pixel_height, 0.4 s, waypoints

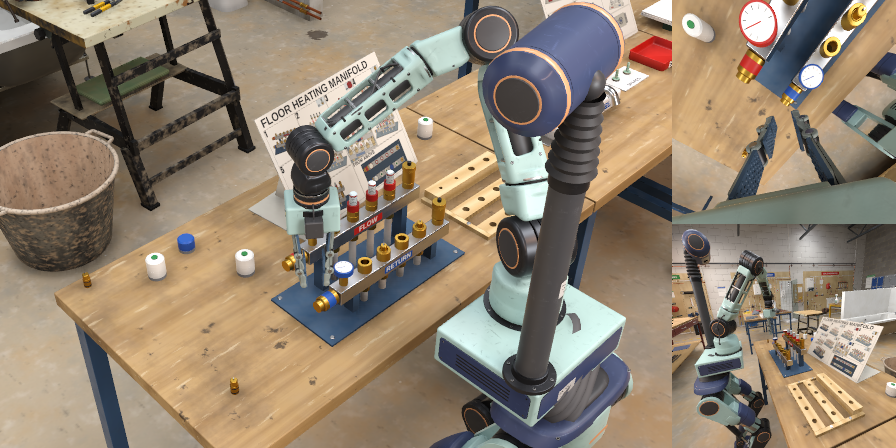R -41 1087 1222, 1 100 1, 99 -1 10, 29. Base. Camera 1253, 0 62 78, 100 0 0

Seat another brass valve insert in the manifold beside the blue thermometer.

R254334113499488501500
